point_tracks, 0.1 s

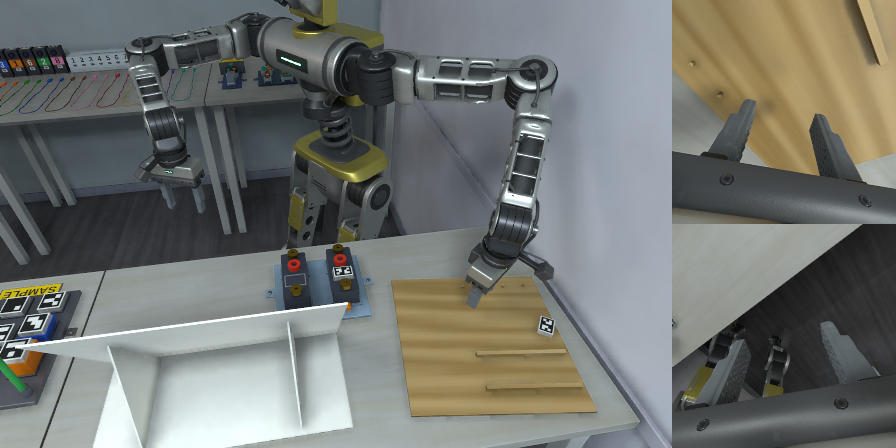R -355 -46 1036, 2 77 63, -97 -14 21, 68. L 301 143 907, 0 69 73, -71 51 -49, 52. Base. Camera 772, -2 -77 -63
0: (172.2, 159.7, 0.961)
1: (202.0, 206.0, 1.027)
2: (168.8, 201.2, 1.046)
10: (496.1, 255.4, 0.820)
11: (470.6, 302.4, 0.890)
12: (489.7, 281.9, 0.925)
base: (0.000, 0.000, 0.000)

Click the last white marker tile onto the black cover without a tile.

0: (172.3, 159.9, 0.961)
1: (202.1, 206.2, 1.028)
2: (168.9, 201.3, 1.046)
10: (529.6, 260.9, 0.816)
11: (505.5, 311.9, 0.876)
12: (518.5, 289.0, 0.918)
